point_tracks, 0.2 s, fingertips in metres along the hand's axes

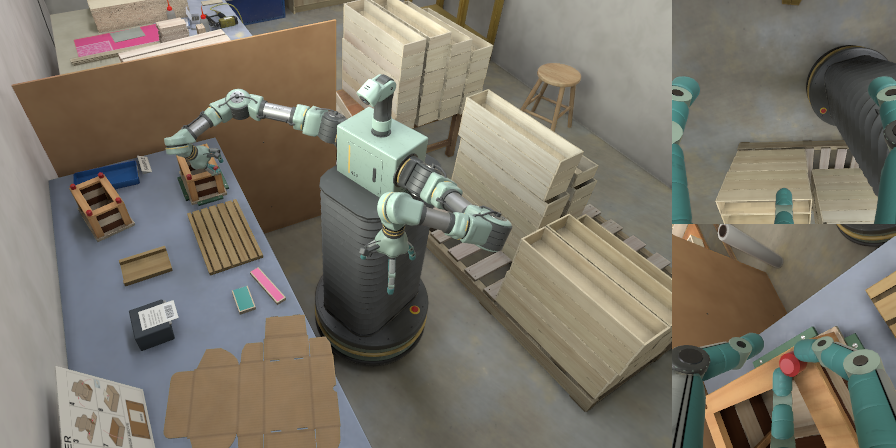R -485 -233 2044, 40 23 89, -53 85 2, 28, tips 0 -28 147, 15 10 146, -17 8 147. L 153 124 1451, 0 70 72, -86 -37 36, 142, tips 0 82 147, 71 -41 147, -71 -41 147. Base. Camera 1444, 0 -70 -72
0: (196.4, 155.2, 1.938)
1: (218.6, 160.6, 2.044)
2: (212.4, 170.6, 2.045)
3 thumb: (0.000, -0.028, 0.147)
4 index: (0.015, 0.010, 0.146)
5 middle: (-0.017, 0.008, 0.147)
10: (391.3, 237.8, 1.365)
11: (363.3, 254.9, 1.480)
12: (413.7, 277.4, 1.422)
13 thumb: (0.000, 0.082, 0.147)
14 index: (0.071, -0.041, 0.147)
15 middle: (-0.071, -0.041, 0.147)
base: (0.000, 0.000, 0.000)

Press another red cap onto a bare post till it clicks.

0: (196.4, 155.4, 1.939)
1: (219.5, 159.4, 2.045)
2: (211.7, 172.0, 2.046)
3 thumb: (0.000, -0.026, 0.147)
4 index: (0.024, 0.015, 0.145)
5 middle: (-0.027, 0.014, 0.147)
10: (391.2, 237.8, 1.365)
11: (363.2, 254.9, 1.480)
12: (413.6, 277.3, 1.422)
base: (0.000, 0.000, -0.001)
